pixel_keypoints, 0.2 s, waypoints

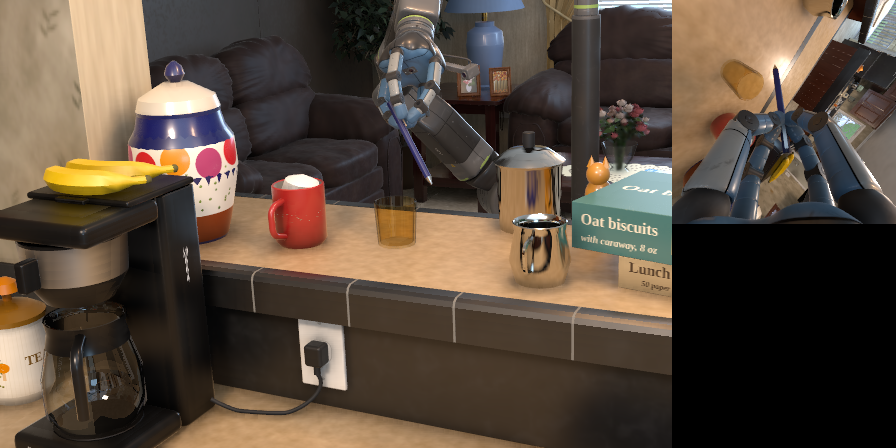R 104 -160 1501, -12 84 -53, -54 -51 -67, 5, tips 0 -8 146, 9 1 146, 2 13 146, -13 -2 147. Camera 456, -6 -96 -28

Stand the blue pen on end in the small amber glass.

R573247504560344507555331508t500501499i496500498m498495498r504503498
